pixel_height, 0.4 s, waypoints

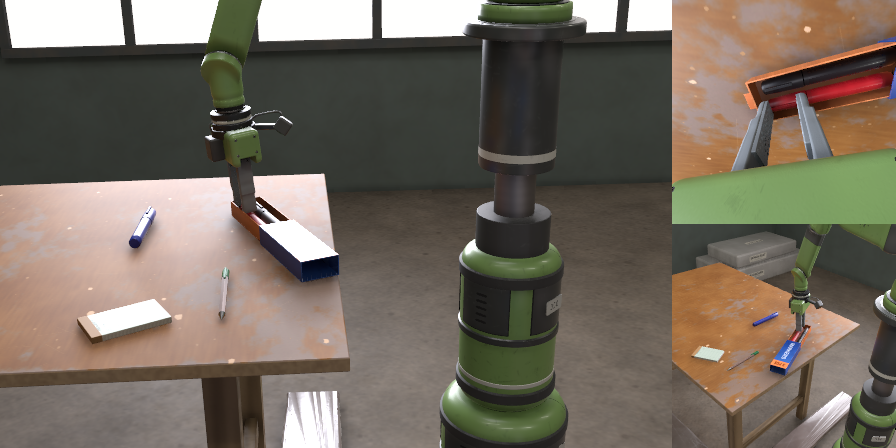R -157 437 1275, 9 100 3, 42 -1 -91, 31. Camera 457, -1 34 94, 100 2 0

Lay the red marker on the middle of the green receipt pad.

R240184057517500509496
